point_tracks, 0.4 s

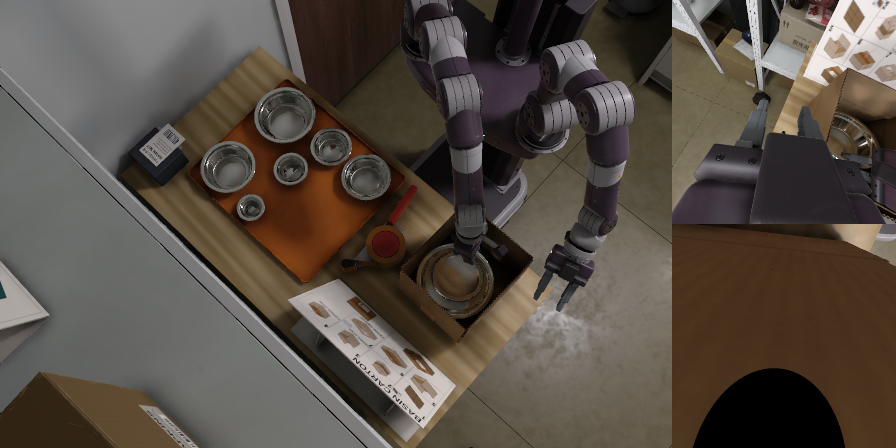R 350 82 1739, 19 49 85, 51 -79 34, 17. L 490 173 1543, -33 84 44, -87 -45 19, 45. Base. Camera 2649, -7 -30 -95
0: (469.5, 232.9, 1.636)
1: (467.0, 260.6, 1.732)
2: (473.2, 249.0, 1.745)
10: (573.5, 255.8, 1.491)
11: (535.1, 291.7, 1.550)
12: (561.4, 304.8, 1.537)
base: (0.000, 0.000, 0.000)

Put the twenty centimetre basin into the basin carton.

0: (468.5, 235.0, 1.671)
1: (467.7, 258.7, 1.772)
2: (473.7, 247.8, 1.781)
10: (573.7, 255.4, 1.491)
11: (535.2, 291.4, 1.549)
12: (561.5, 304.6, 1.537)
